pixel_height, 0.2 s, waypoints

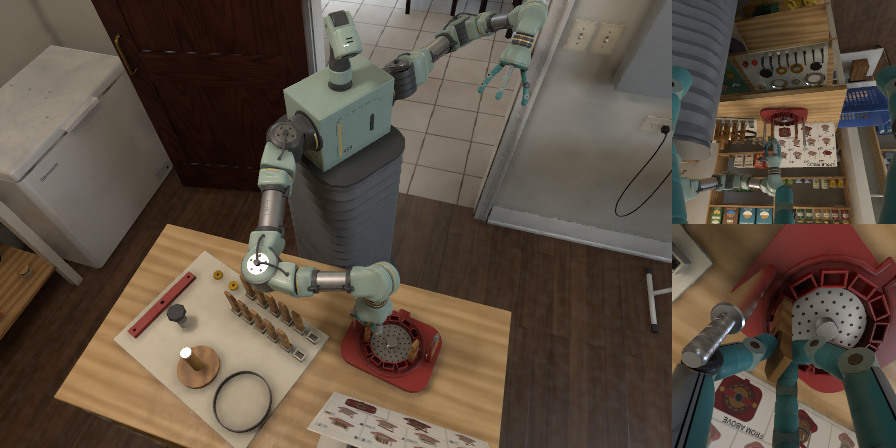R 50 1127 475, -5 100 0, 98 5 -21, 5, tips 0 -15 146, 7 6 143, -5 6 144. L 491 916 1145, -28 82 -51, 95 29 -6, 142, tips 0 82 147, 71 -41 147, -71 -41 147. Base. Camera 1279, -3 81 58, 100 4 0

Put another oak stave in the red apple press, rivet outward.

R369324137500500500495t500515493i489492492m511489492 B500500500
